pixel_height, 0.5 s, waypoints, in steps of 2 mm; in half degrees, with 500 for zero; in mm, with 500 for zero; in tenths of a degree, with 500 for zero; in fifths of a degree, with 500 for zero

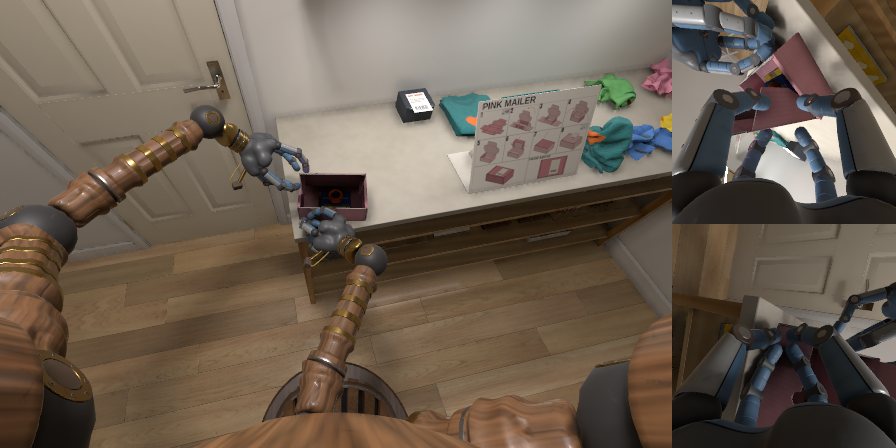R -79 822 517, -59 44 67, 32 -64 70, 16, tips 0 -18 179, 18 0 179, 0 17 179, -18 0 178. L -124 723 623, 70 72 0, -71 69 -12, 60, tips 0 39 179, 39 0 179, 0 -41 180, -38 0 179. Base. Head 0 58. Camera 1679, 0 85 53, 100 0 0

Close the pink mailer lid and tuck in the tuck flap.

R309221428500500500501t500500500i500500500m500501500r500500500 L294187459500500500496t500500500i500500500m503504499r499500500 B500500500
